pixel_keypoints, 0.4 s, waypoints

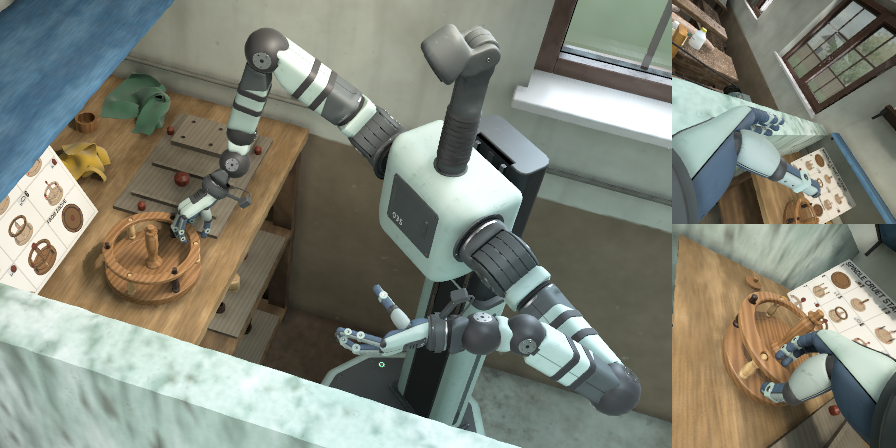R -330 27 1981, -11 81 57, -90 16 -41, 35, tips 13 16 105, 20 63 106, 5 63 105, -8 34 55. L 40 145 1413, -79 -55 28, 62 -68 39, 81, tips 13 10 103, 18 -89 104, 3 -89 105, -11 -90 102. Base. Camera 1553, 9 -69 -72

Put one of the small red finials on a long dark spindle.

R359421479368485479347490480t500500500i500501500m500501500r500500500 L582693500541597500505662500 B500500500
